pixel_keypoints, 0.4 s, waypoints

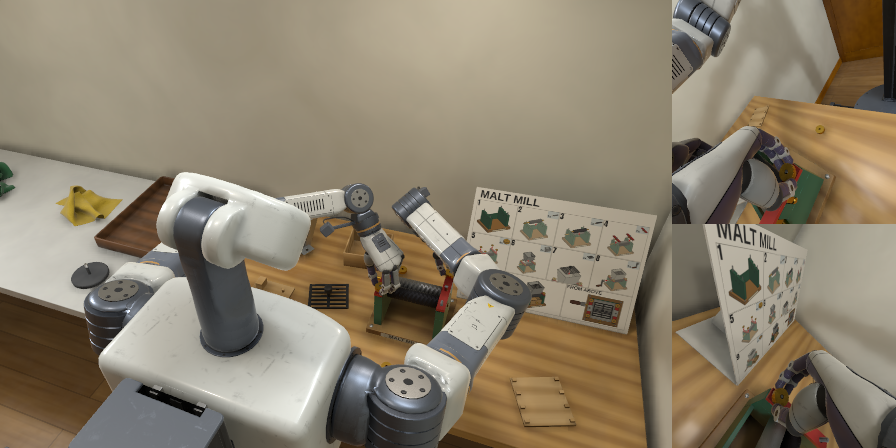R 282 117 1278, 3 78 63, 98 10 -17, 18, tips 14 30 124, 23 62 125, 6 62 125, -10 43 56, -22 42 51. L 106 148 1250, 4 77 63, -62 -48 62, 17, tips 15 -31 124, 24 -63 125, 6 -63 125, -10 -43 56, -22 -42 51. Base. Camera 1780, -3 -78 -63

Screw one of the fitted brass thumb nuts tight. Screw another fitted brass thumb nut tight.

R618513500603569497622568502t500495500i500505500m500505501r500500500l500500500 L544535499536583499551596500t500505501i500496500m500496500r500500500l500500500 B500500500
